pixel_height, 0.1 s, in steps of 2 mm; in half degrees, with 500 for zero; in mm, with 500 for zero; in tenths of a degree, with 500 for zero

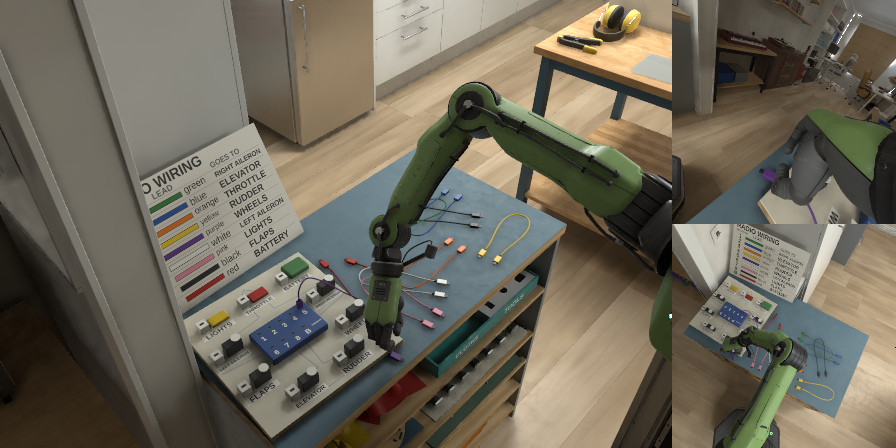R 72 1009 791, 14 98 -14, -38 -8 -92, 8, tips 18 31 106, 18 63 107, 6 43 74, -10 40 66. Base. Camera 1941, -3 66 75, 100 4 0

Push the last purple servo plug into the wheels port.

R393346458500500500499t500500499i500500500m500500501r500500501 B500500500
